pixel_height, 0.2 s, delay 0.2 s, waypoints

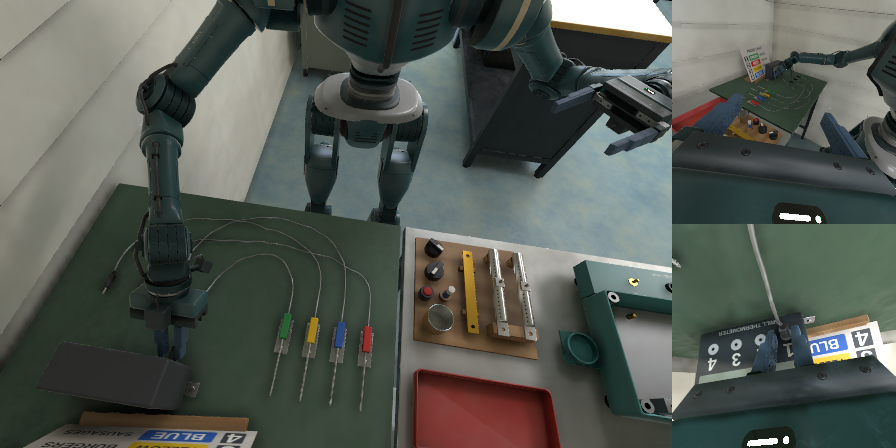R -261 628 103, -10 77 -63, 99 0 -15, 20. L 443 357 422, -92 18 -35, -33 12 94, 110. Base. Camera 675, 5 86 51, 100 -6 0

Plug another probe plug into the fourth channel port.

R171345052501501499508 L585124319 B500500500
